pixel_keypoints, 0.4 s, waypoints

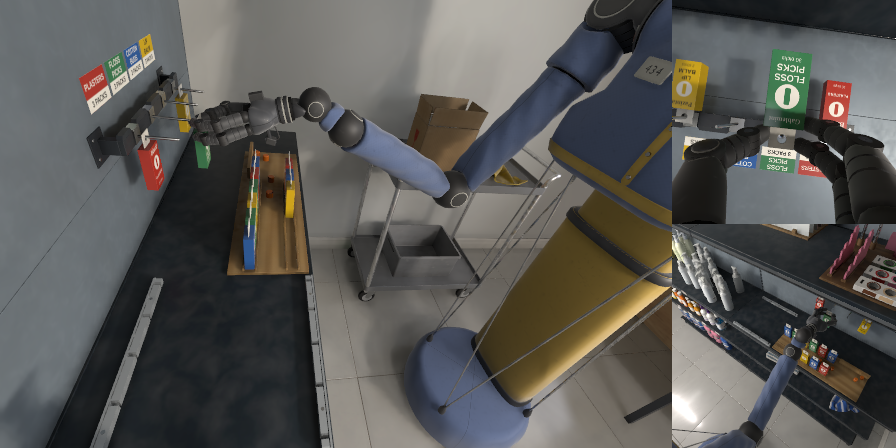R -308 -233 727, -99 17 -2, 13 70 -71, 34, tips 0 -29 176, 15 32 178, -15 23 177. Base. Camera 583, 14 -77 -63

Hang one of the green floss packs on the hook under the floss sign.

R405335492356342485352354499t500506499i500492498m500499500 B500500500
